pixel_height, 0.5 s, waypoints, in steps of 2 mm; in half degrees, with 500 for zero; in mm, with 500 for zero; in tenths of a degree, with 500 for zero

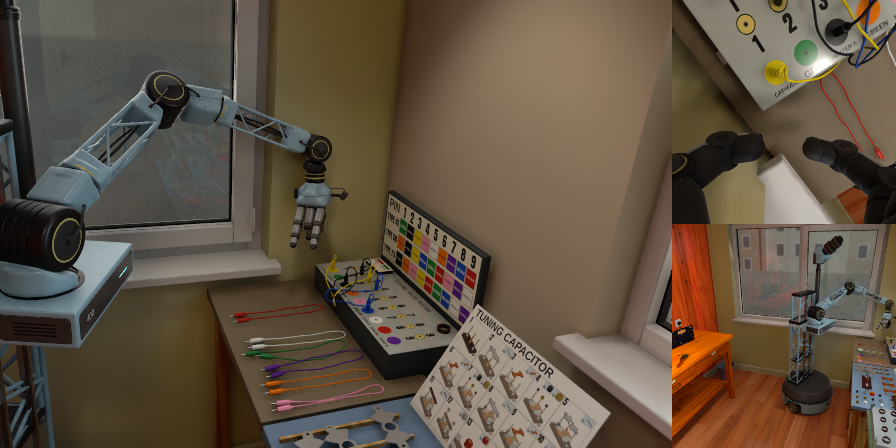R -12 690 1698, 6 99 -11, -24 -9 -97, 35, tips 0 -30 158, 30 125 157, 0 28 160, -30 125 157. Base. Camera 1631, 3 35 94, 100 -8 0

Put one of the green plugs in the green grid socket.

R312240467500500501496t500503500i500501500m500497500r500500500
